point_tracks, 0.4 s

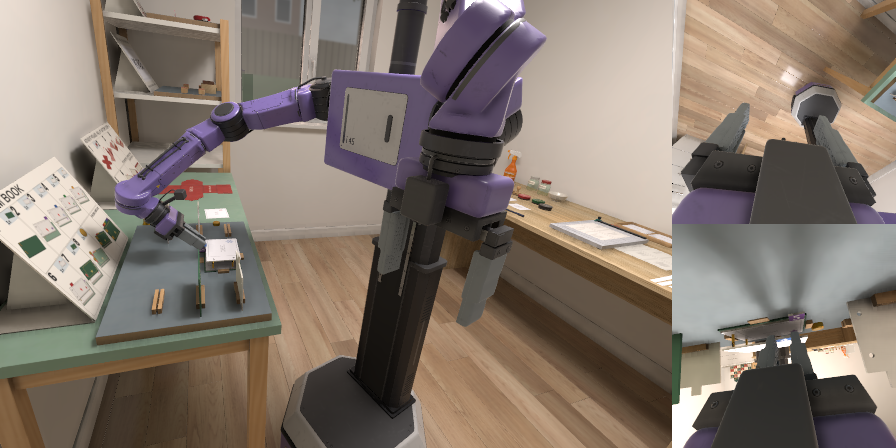R -397 52 995, 63 58 52, -34 -39 86, 21. L 94 61 356, -10 92 38, -62 -36 70, 94. Base. Camera 1294, 10 -92 -38
0: (162.1, 216.4, 0.933)
1: (198.6, 244.0, 0.978)
2: (198.7, 237.9, 1.013)
10: (452.5, 169.2, 0.311)
11: (386.0, 258.4, 0.396)
12: (474.8, 311.6, 0.316)
base: (0.000, 0.000, 0.000)

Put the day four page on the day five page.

0: (161.1, 221.6, 0.938)
1: (198.1, 246.6, 0.991)
2: (198.1, 243.5, 1.008)
10: (452.7, 169.5, 0.310)
11: (386.0, 258.6, 0.396)
12: (474.9, 311.9, 0.316)
